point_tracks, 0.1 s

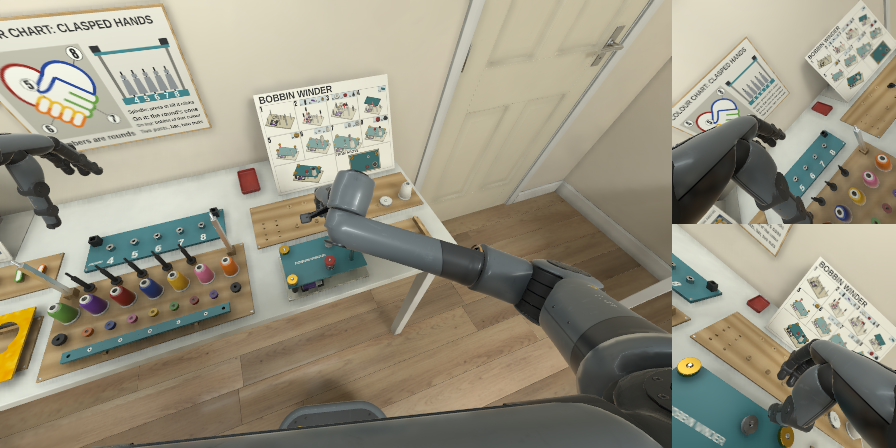R -22 -12 698, 0 61 79, -32 -75 57, 35, tips 17 21 124, 26 72 124, 6 72 125, -13 40 67. L -435 -52 450, -1 62 79, 9 78 -61, 96, tips 17 13 122, 29 -106 123, 6 -107 125, -18 -107 121. Base. Head -5 52. Camera 646, 0 -62 -79
0: (325.2, 184.3, 0.602)
1: (329.7, 226.3, 0.682)
2: (323.2, 210.4, 0.713)
3: (0.017, 0.021, 0.124)
4: (0.026, 0.072, 0.124)
5: (0.006, 0.072, 0.125)
6: (-0.013, 0.040, 0.067)
10: (0.6, 125.8, 0.355)
11: (51.0, 218.6, 0.414)
12: (86.8, 168.0, 0.485)
13: (0.017, 0.013, 0.122)
14: (0.029, -0.106, 0.123)
15: (0.006, -0.107, 0.125)
16: (-0.018, -0.107, 0.121)
base: (0.000, 0.000, 0.000)
head: (-0.086, 0.906)

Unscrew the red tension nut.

0: (326.0, 196.6, 0.563)
1: (330.9, 239.8, 0.642)
2: (324.0, 222.6, 0.674)
6: (-0.013, 0.040, 0.066)
head: (-0.088, 0.905)
